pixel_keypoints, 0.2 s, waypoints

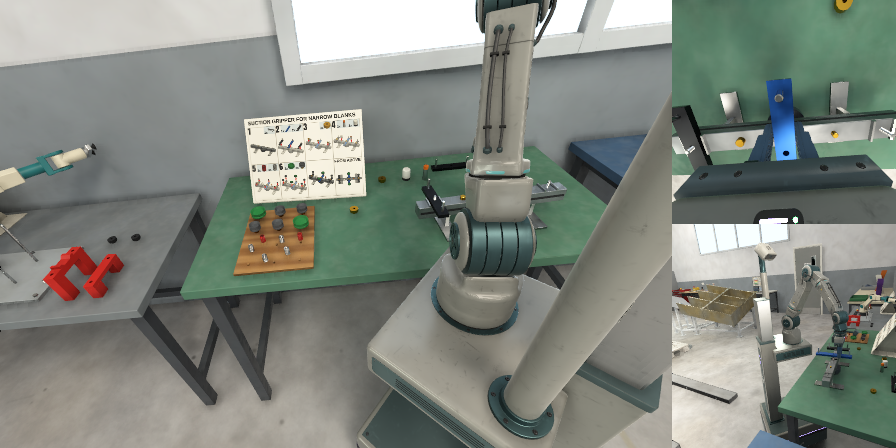R 449 -143 926, 9 77 64, 99 -13 1, 29. Base. Camera 1451, -9 -77 -63

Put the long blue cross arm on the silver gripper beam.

R659373506647430505653429505
